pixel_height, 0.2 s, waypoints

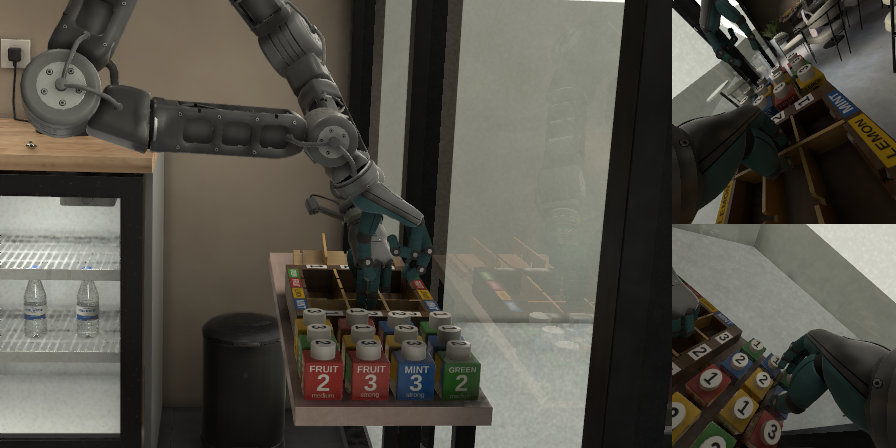R 94 417 1543, 0 100 0, 96 0 26, 42, tips 15 18 124, 24 75 125, 6 76 125, -10 40 66. L 71 544 1775, 5 100 -7, -23 8 97, 0, tips 16 -39 124, 25 -52 125, 9 -54 125, -10 -43 56. Base. Camera 582, 1 22 97, 100 -4 0

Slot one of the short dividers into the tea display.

R389270166500500500501t500501500i500500500m500500500r500500500 L363307037500500500501t500502500i500498500m500498500r500500500 B500500500
